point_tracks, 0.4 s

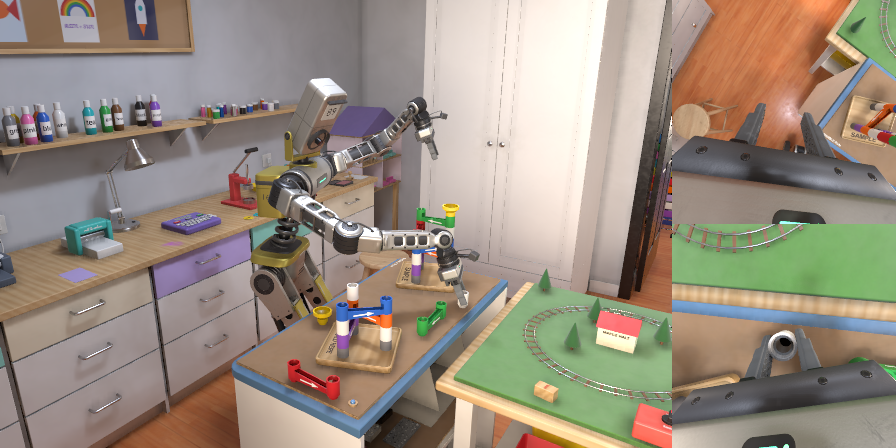R 402 235 1648, 38 91 17, -31 30 -90, 31. L 399 -279 2110, 39 88 28, -23 39 -89, 50. Base. Camera 780, -2 -95 -31
0: (449.4, 263.4, 1.627)
1: (463.2, 294.0, 1.671)
2: (461.8, 301.0, 1.625)
10: (423.6, 126.2, 2.077)
11: (433.4, 156.2, 2.079)
12: (434.5, 151.5, 2.142)
base: (0.000, 0.000, 0.000)

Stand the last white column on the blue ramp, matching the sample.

0: (448.8, 258.5, 1.618)
1: (462.6, 290.1, 1.657)
2: (461.4, 295.7, 1.620)
10: (423.6, 126.2, 2.076)
11: (433.4, 156.2, 2.079)
12: (434.4, 151.5, 2.141)
